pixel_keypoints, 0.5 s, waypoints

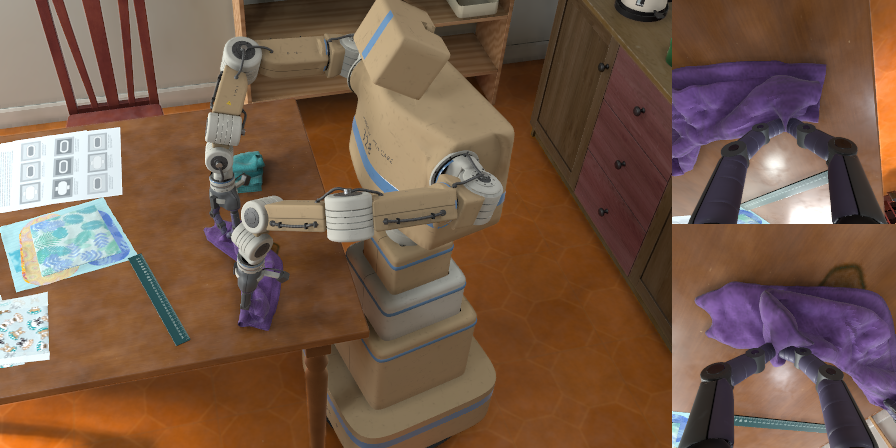R -269 24 1984, 1 78 62, 75 40 -52, 0, tips 0 -16 144, 0 0 145. L -204 175 1837, -12 60 79, -13 78 -62, 0, tips 0 10 146, 0 -6 147. Base. Camera 2265, 1 -70 -72

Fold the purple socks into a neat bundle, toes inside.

R406408478410471474416475473t500528484i500462468 L435530467432573474434562473t500467479i500543465 B500500500
